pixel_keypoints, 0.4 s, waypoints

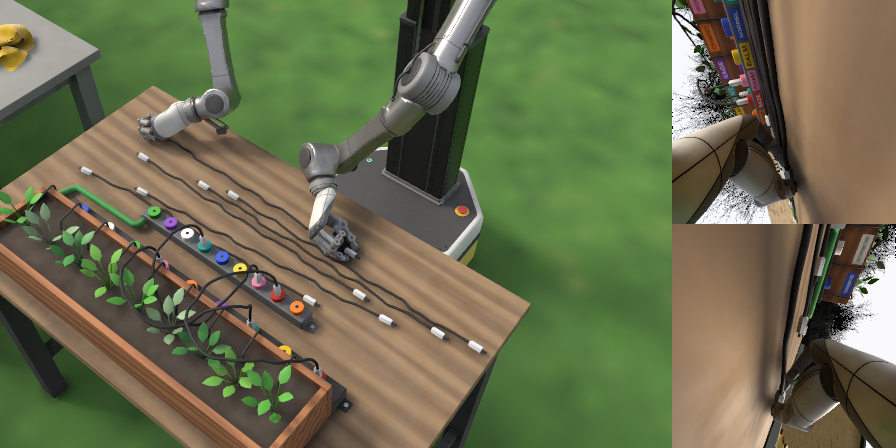R -502 -262 1939, -71 -16 69, -62 62 -49, 9, tips 16 33 134, 16 68 135, 7 47 80, -11 43 71. L 28 63 1681, 71 71 0, 61 -62 49, 9, tips 15 -32 134, 16 -68 136, 7 -47 80, -11 -44 71. Base. Camera 1340, 2 -64 -77

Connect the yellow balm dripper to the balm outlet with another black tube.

R337358501315350500309357502t500503500i500497500m500500500r500500500 L475486501514535500508544502t501496500i501505500m500500500r500500500 B500500500
